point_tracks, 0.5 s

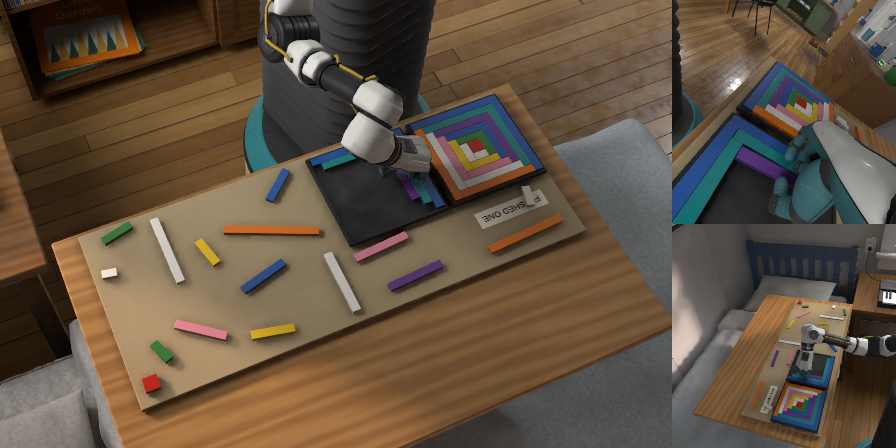R 129 -105 1847, -7 45 89, 92 -31 23, 12, tips 17 28 106, 17 66 107, 6 43 74, -10 40 66, -21 39 59. Base. Camera 1563, 4 -51 -86
0: (409.8, 137.0, 1.740)
1: (393.5, 172.0, 1.843)
2: (408.3, 167.2, 1.850)
3: (0.017, 0.028, 0.106)
4: (0.017, 0.066, 0.107)
5: (0.006, 0.043, 0.074)
6: (-0.010, 0.040, 0.066)
7: (-0.021, 0.039, 0.059)
base: (0.000, 0.000, 0.000)

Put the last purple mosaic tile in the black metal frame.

0: (414.5, 164.2, 1.687)
1: (398.9, 196.2, 1.793)
2: (415.7, 198.2, 1.792)
4: (0.017, 0.067, 0.107)
